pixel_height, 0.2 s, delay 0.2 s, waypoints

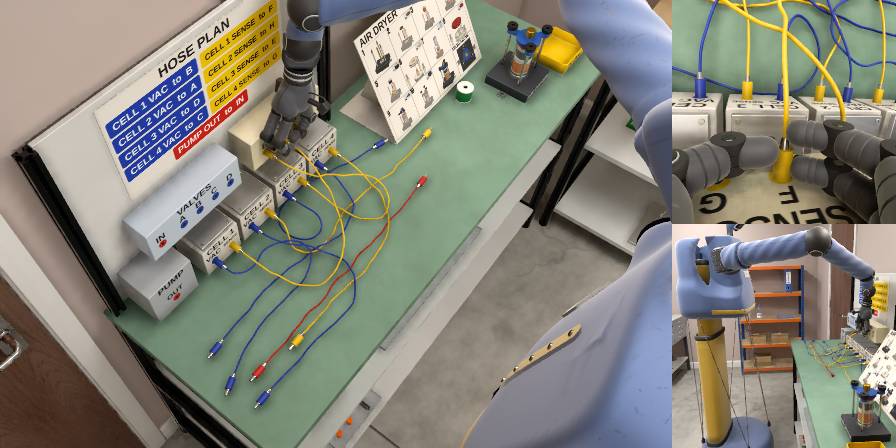R -103 1140 978, -15 97 -19, -58 -24 -78, 6, tips 0 -15 157, 15 11 160, -15 15 160. Base. Camera 1319, 0 83 56, 100 0 0

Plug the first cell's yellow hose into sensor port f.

R298143209500500500514t500493501i500508500m500505500 B500500500
